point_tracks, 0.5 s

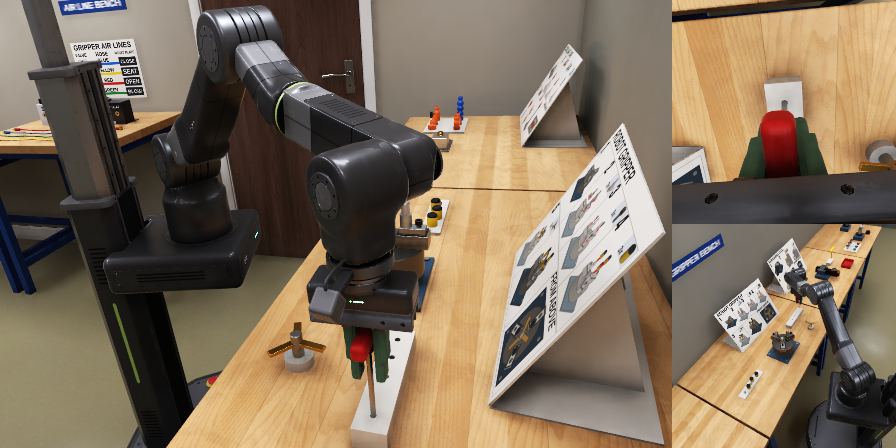R 39 164 579, 10 90 43, -95 -4 31, 17. Base. Camera 495, -8 -91 -41
0: (360.8, 276.8, 0.527)
1: (384.8, 368.4, 0.573)
2: (353.2, 364.1, 0.584)
base: (0.000, 0.000, 0.000)

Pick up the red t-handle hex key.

0: (356.9, 209.5, 0.571)
1: (372.5, 298.1, 0.621)
2: (356.3, 298.4, 0.623)
